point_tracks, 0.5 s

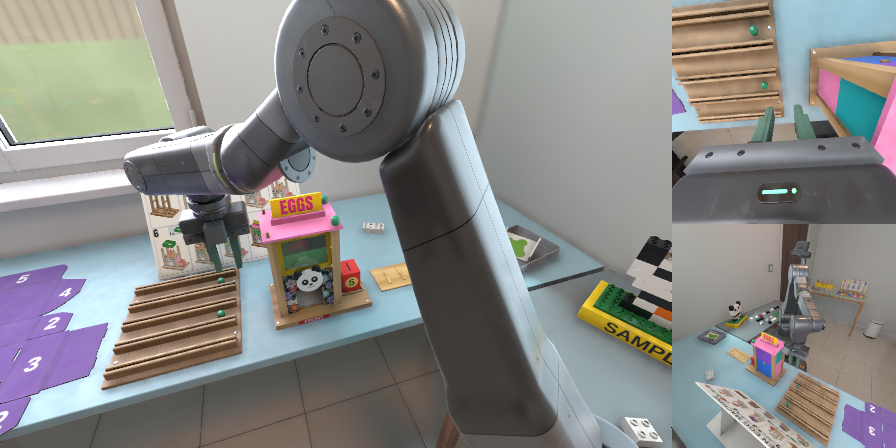R -213 77 602, 4 84 54, 96 -18 22, 28. Base. Camera 1303, -3 -84 -54
0: (211.9, 209.8, 0.537)
1: (214.9, 264.7, 0.597)
2: (239.8, 259.6, 0.608)
base: (0.000, 0.000, 0.000)

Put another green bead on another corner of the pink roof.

0: (201.1, 255.1, 0.586)
1: (204.6, 301.6, 0.646)
2: (227.9, 296.4, 0.656)
